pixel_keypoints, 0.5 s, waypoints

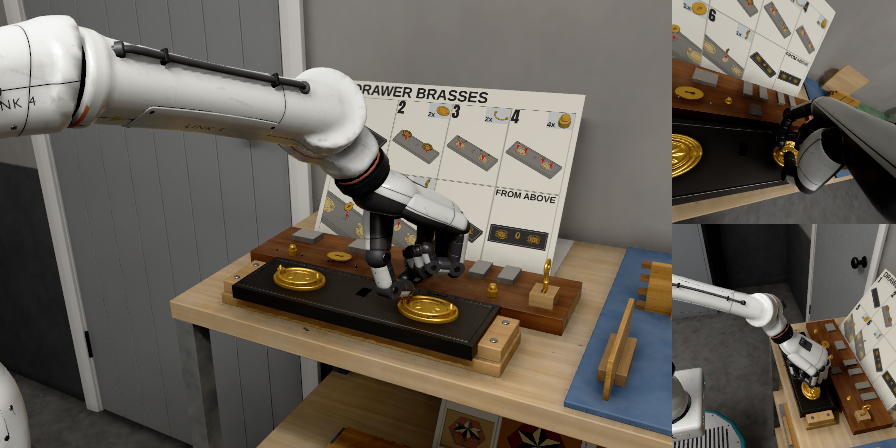R 94 91 875, 3 93 37, 86 -21 46, 0, tips 12 57 154, 37 75 156, 9 64 105, -14 58 93, -30 57 83. Base. Camera 471, -3 -93 -37

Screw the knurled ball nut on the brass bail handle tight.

R571474500t508502499i494499498m500500500r500500500l500500500 B500500500
